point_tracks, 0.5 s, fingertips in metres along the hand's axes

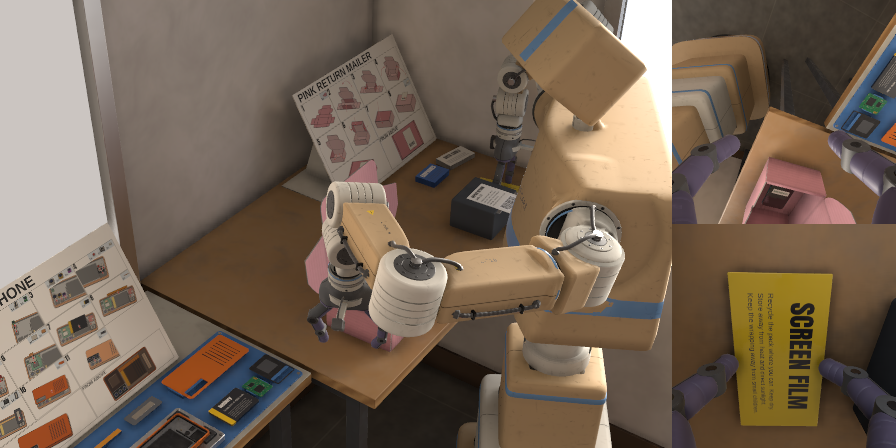R 406 -89 2442, 0 82 57, -45 51 -74, 65, tips 0 -45 146, 0 36 146. L 23 192 1683, 3 71 70, -99 -9 14, 72, tips 0 44 146, 0 -44 146. Base. Camera 2135, 0 -82 -57
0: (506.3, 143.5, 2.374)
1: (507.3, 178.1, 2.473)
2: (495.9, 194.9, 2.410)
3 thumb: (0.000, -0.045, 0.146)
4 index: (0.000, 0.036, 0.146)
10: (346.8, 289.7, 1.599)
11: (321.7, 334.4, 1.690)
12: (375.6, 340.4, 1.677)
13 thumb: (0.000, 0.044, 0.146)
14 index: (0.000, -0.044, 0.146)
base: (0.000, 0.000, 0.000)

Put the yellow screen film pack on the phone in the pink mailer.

0: (506.3, 143.8, 2.374)
1: (505.7, 180.8, 2.464)
2: (497.7, 192.6, 2.420)
3 thumb: (0.000, -0.035, 0.145)
4 index: (0.000, 0.022, 0.144)
10: (346.8, 289.8, 1.599)
11: (321.7, 334.4, 1.689)
12: (375.6, 340.4, 1.677)
